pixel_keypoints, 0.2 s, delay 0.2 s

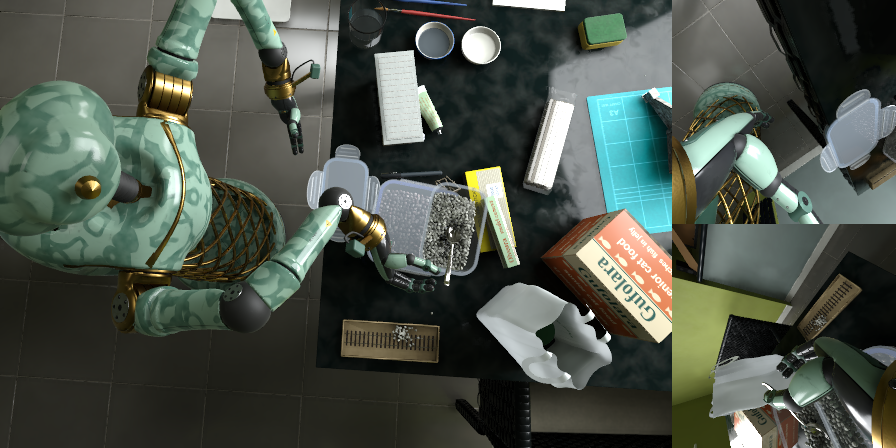R 156 90 846, 95 27 -13, -8 66 74, 28, tips 12 18 105, 17 60 105, 4 59 106. L -81 -162 1094, 19 98 -8, 1 -8 -100, 81, tips 13 31 89, 18 -110 90, 3 -111 91. Camera 1083, -1 -11 -99

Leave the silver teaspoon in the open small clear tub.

R493594468567605465562632471t500500500i500500500m500500500 L451306500460378500463394500t500500500i500500500m500500500
